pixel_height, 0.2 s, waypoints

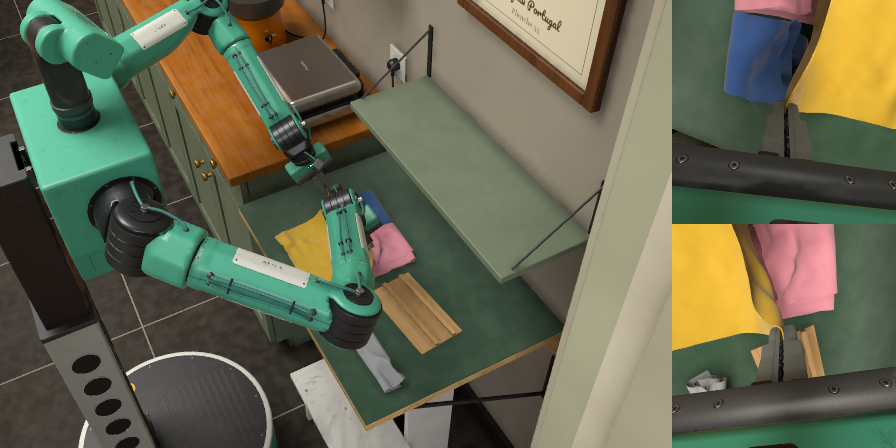R 6 1383 1244, 26 92 29, 83 -37 41, 2. L -98 1377 1444, 39 92 3, -83 36 -42, 2. Base. Camera 1504, -4 72 69, 100 5 0

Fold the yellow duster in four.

R369245112503500494501 L328188118503500493501 B500500500
